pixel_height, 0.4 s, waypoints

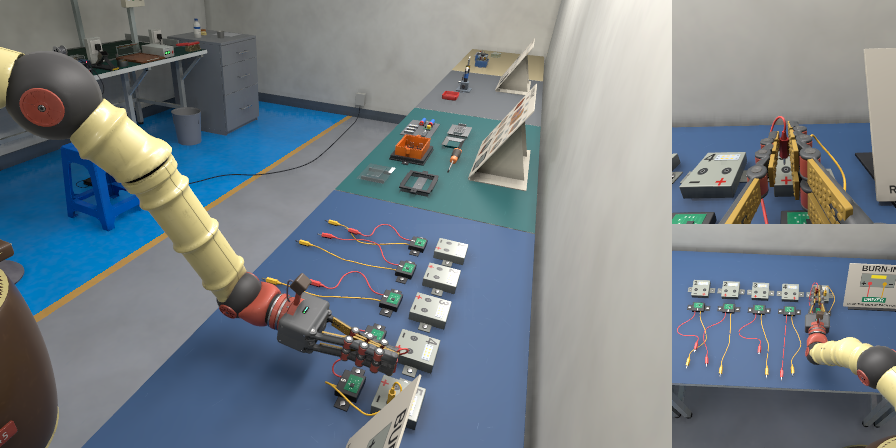R 108 556 538, 92 11 -37, -37 -2 -93, 11. Base. Camera 639, 2 50 87, 100 -5 0

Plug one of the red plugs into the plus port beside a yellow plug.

R390361074499499499489 B500500500
